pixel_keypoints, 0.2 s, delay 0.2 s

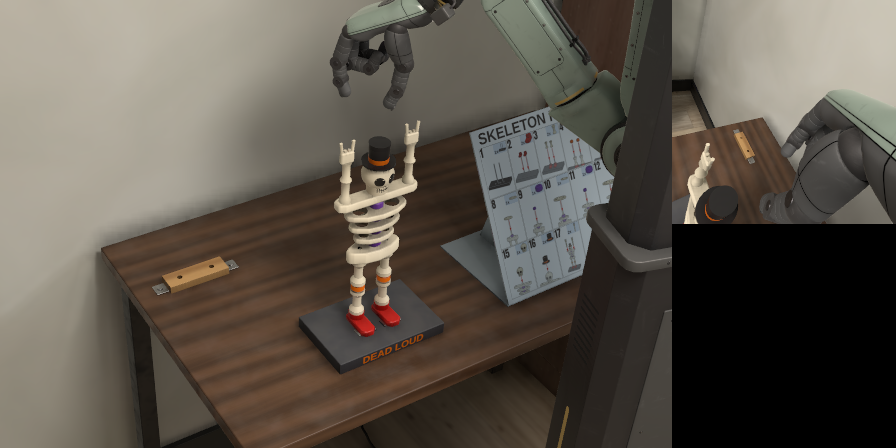R 46 -193 1614, -10 84 53, -92 -28 27, 31, tips 19 22 149, 20 91 150, 8 52 90, -13 49 80. Base. Camera 1216, 3 -80 -60

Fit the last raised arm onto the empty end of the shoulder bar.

R561188526571306525535299520t500500500i500500500m500500500r500500500
